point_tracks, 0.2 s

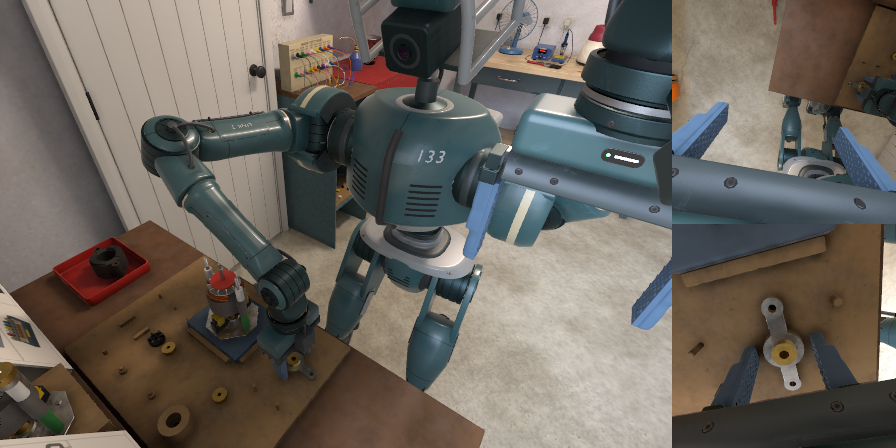R -81 259 669, -1 79 61, 58 -49 65, 54. L 167 37 270, -1 79 61, -82 -36 45, 110. Base. Camera 640, 1 -79 -61
0: (288.0, 319.6, 0.596)
1: (279.4, 374.0, 0.645)
2: (305.2, 345.0, 0.693)
10: (635.6, 119.0, 0.197)
11: (468.5, 238.5, 0.299)
12: (655.5, 310.2, 0.241)
base: (0.000, 0.000, 0.000)

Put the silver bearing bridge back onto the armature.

0: (288.0, 319.5, 0.596)
1: (284.0, 368.8, 0.653)
2: (301.1, 349.6, 0.685)
10: (634.8, 119.3, 0.197)
11: (468.1, 238.6, 0.300)
12: (654.9, 310.4, 0.241)
